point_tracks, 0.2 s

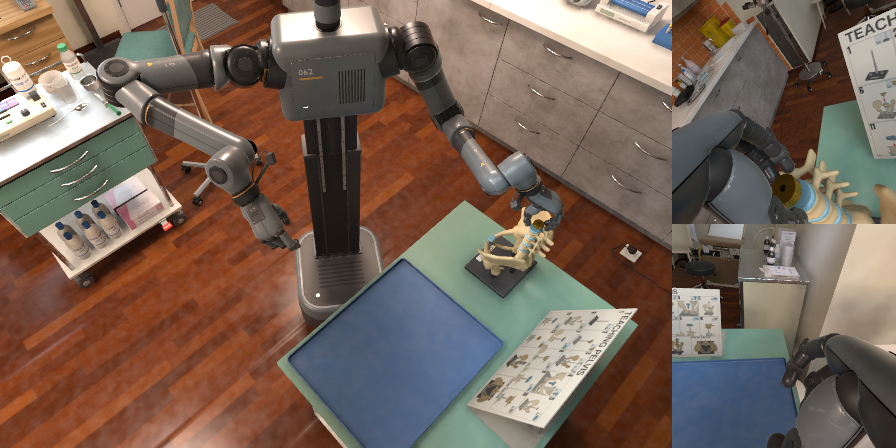R -106 25 1100, 46 36 82, 26 82 -51, 28, tips 17 16 108, 27 77 109, 6 43 74, -13 40 67. L 570 -2 1304, 6 58 81, -98 -12 16, 35, tips 17 -21 124, 26 -72 125, 6 -73 125, -13 -40 67. Base. Camera 1389, -3 -57 -82
0: (260.8, 214.8, 1.002)
1: (288.4, 225.2, 1.112)
2: (292.7, 242.0, 1.087)
3: (0.017, 0.016, 0.108)
4: (0.027, 0.077, 0.109)
5: (0.006, 0.043, 0.074)
6: (-0.013, 0.040, 0.067)
10: (551.0, 195.6, 1.206)
11: (527.2, 221.3, 1.308)
12: (547.6, 223.7, 1.299)
13: (0.017, -0.021, 0.124)
14: (0.026, -0.072, 0.125)
15: (0.006, -0.073, 0.125)
16: (-0.013, -0.040, 0.067)
base: (0.000, 0.000, 0.000)

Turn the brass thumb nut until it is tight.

0: (260.9, 215.0, 1.002)
1: (288.5, 225.3, 1.112)
2: (292.8, 242.0, 1.088)
3: (0.017, 0.016, 0.107)
10: (550.0, 196.7, 1.205)
11: (526.8, 223.2, 1.305)
12: (546.7, 222.3, 1.302)
14: (0.026, -0.073, 0.125)
